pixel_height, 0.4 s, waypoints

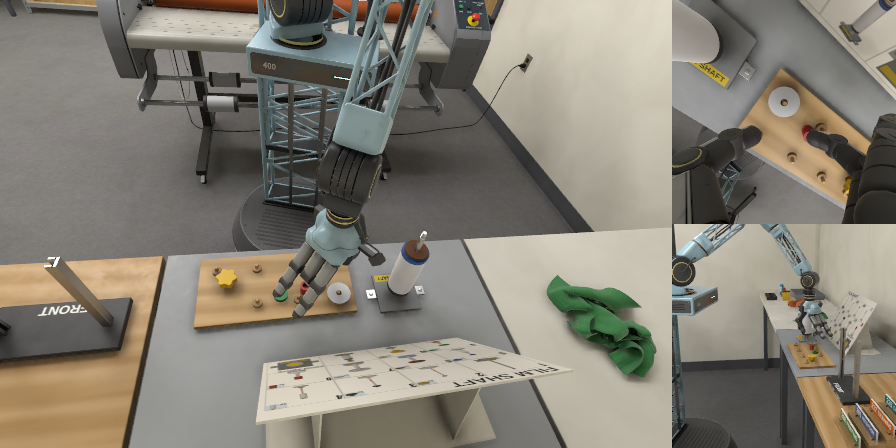R 61 614 398, 0 100 0, -71 0 -70, 57, tips 0 -41 165, 30 122 160, 0 40 167, -30 122 159. Base. Camera 701, 8 75 65, 99 -11 0

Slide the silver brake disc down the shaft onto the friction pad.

R329271073500497500501t500500500i500504496m500500500r500503497 B500500500
